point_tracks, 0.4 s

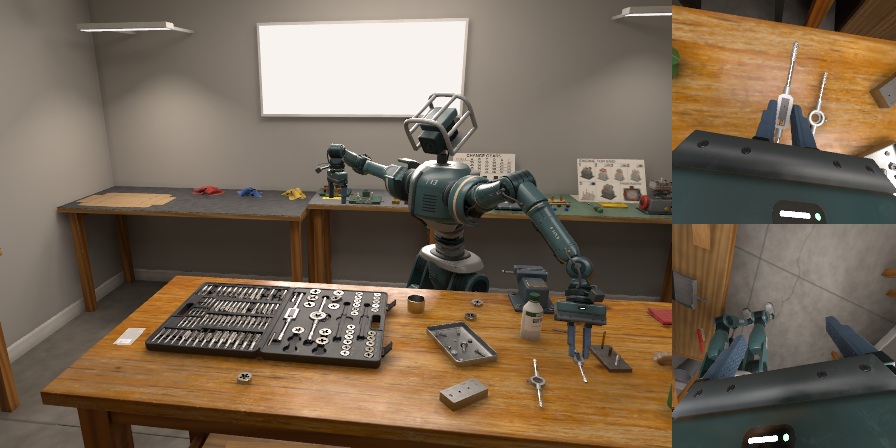R 6 -114 2143, 1 96 29, -46 -25 85, 110. L 598 317 1189, -15 96 -24, -96 -8 27, 20. Base. Camera 756, -1 -96 -29
0: (336.1, 170.5, 2.109)
1: (343.2, 200.3, 2.087)
2: (329.8, 194.3, 2.198)
10: (578.8, 303.0, 1.218)
11: (568.8, 350.4, 1.195)
12: (586.5, 352.9, 1.184)
base: (0.000, 0.000, 0.000)

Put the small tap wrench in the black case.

0: (336.1, 170.6, 2.109)
1: (343.2, 200.4, 2.087)
2: (329.8, 194.4, 2.198)
10: (578.8, 302.9, 1.218)
11: (573.2, 351.0, 1.192)
12: (582.1, 352.2, 1.187)
base: (0.000, 0.000, -0.047)
